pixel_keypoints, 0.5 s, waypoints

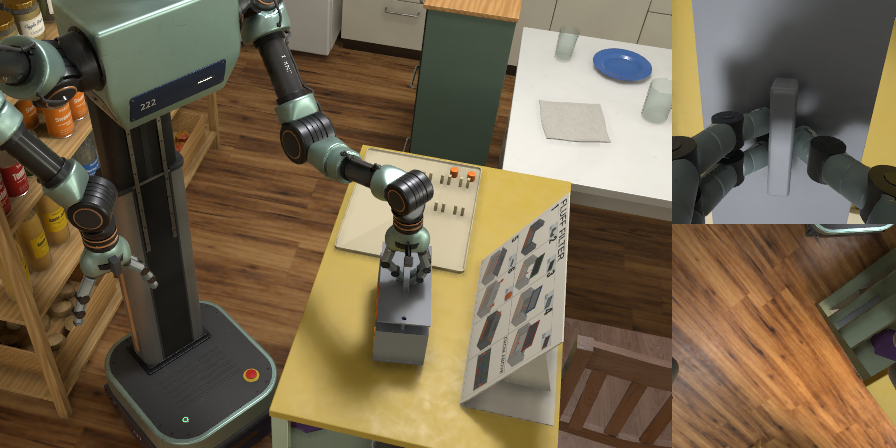R -405 135 1487, -4 71 70, 74 -45 50, 126, tips 0 -75 146, 12 74 147, -12 74 147. L 148 109 1717, 3 72 69, -100 -4 9, 8, tips 0 12 145, 12 -13 147, -12 -13 146. Base. Camera 2288, 4 -72 -70

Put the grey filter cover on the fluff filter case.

R269541500244638500314580500 L569521507563580506572580507t500477488i500519491m500518492 B500500500
